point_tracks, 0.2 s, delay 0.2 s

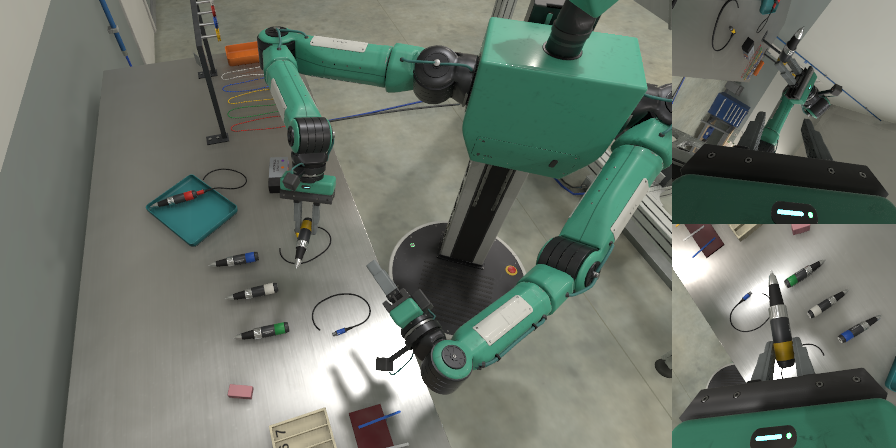R -66 7 933, -7 88 47, -99 -13 9, 25. L 83 94 811, -48 -70 53, -37 -39 -84, 52. Camera 936, 0 -60 -80
0: (307.5, 175.8, 0.877)
1: (315.4, 227.5, 0.931)
2: (295.5, 224.9, 0.935)
10: (414.0, 322.7, 0.747)
11: (372.3, 265.9, 0.781)
12: (382.8, 276.8, 0.841)

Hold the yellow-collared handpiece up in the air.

0: (318.7, 165.9, 0.855)
1: (327.5, 217.6, 0.912)
2: (318.3, 218.6, 0.911)
10: (414.1, 322.7, 0.747)
11: (372.4, 266.0, 0.781)
12: (382.9, 276.8, 0.841)
